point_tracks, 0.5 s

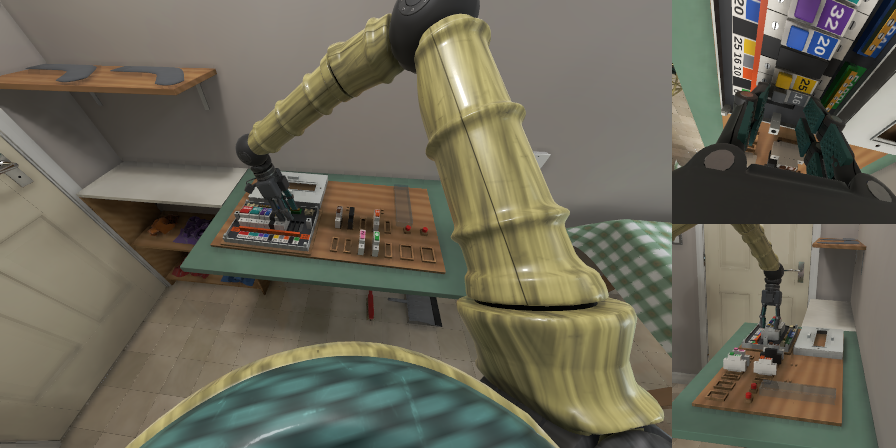R -169 -45 775, 27 69 67, 14 -72 68, 44. Base. Head -12 46. Camera 628, 0 -70 -72
0: (270.1, 181.7, 0.695)
1: (283.4, 216.4, 0.754)
2: (288.8, 203.9, 0.797)
base: (0.000, 0.000, 0.000)
head: (-0.209, 0.802)

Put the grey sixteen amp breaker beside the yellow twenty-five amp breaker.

0: (271.0, 186.3, 0.707)
1: (284.4, 219.1, 0.769)
2: (288.9, 208.4, 0.806)
